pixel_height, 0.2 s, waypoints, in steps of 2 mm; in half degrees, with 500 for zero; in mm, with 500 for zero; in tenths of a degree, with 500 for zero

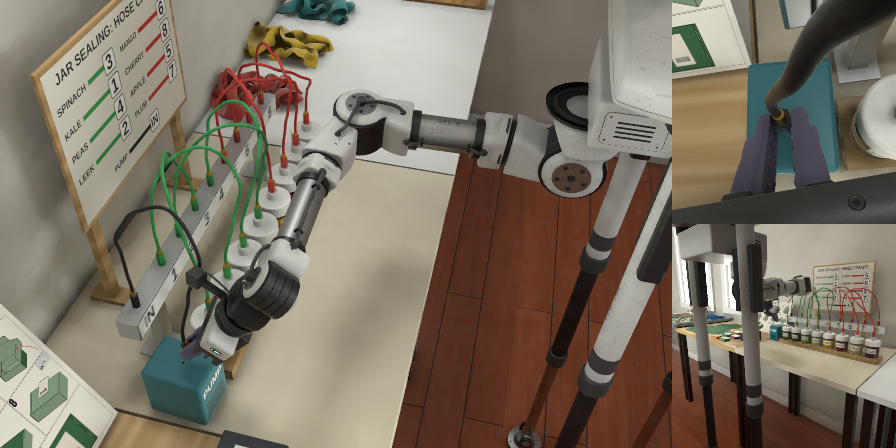R -234 937 701, -64 76 12, 18 0 98, 13. Base. Camera 1896, 0 69 73, 100 0 0

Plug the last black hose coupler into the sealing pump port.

R184347476500500501488 B500500500
